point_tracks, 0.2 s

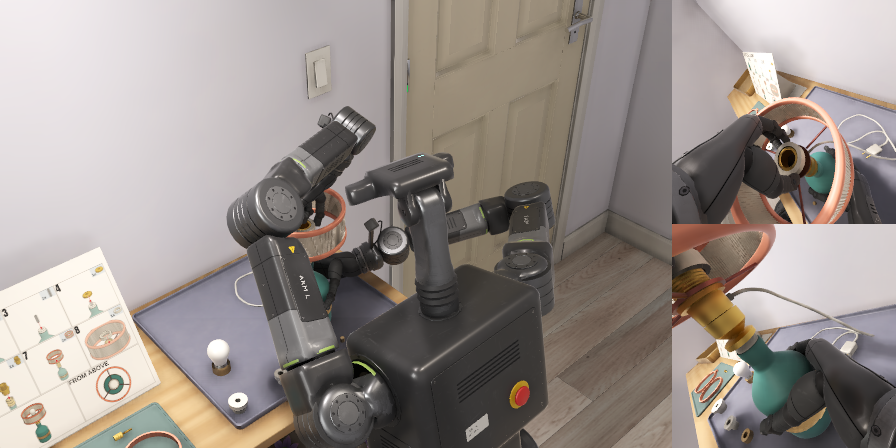R -67 150 1644, -53 74 -42, -82 -32 48, 96, tips 15 -12 122, 21 105 124, 4 97 126, -12 99 122, -27 97 106. L -68 0 1540, 3 81 58, 94 -23 26, 45, tips 15 -16 124, 24 -76 125, 7 -76 125, -10 -42 56, -22 -42 51. Base. Camera 1910, -3 -81 -58
0: (333.5, 250.9, 1.694)
1: (325.9, 303.6, 1.617)
2: (282.0, 283.9, 1.672)
3: (0.015, -0.012, 0.122)
4: (0.021, 0.105, 0.124)
5: (0.004, 0.097, 0.126)
6: (-0.012, 0.099, 0.122)
7: (-0.027, 0.097, 0.106)
10: (297.0, 171.7, 1.470)
11: (316.3, 219.4, 1.549)
12: (285.1, 226.8, 1.532)
13: (0.015, -0.016, 0.124)
14: (0.024, -0.076, 0.125)
15: (0.007, -0.076, 0.125)
16: (-0.010, -0.042, 0.056)
17: (-0.022, -0.042, 0.051)
base: (0.000, 0.000, 0.000)

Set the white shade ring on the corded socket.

0: (332.8, 250.6, 1.695)
1: (322.6, 302.2, 1.620)
2: (283.8, 284.9, 1.670)
3: (0.014, -0.007, 0.124)
4: (0.021, 0.101, 0.125)
5: (0.004, 0.090, 0.126)
6: (-0.013, 0.095, 0.122)
7: (-0.027, 0.098, 0.106)
10: (297.0, 173.3, 1.473)
11: (312.9, 221.7, 1.550)
12: (288.7, 227.5, 1.536)
13: (0.016, -0.030, 0.122)
14: (0.023, -0.069, 0.124)
15: (0.006, -0.069, 0.124)
17: (-0.021, -0.041, 0.051)
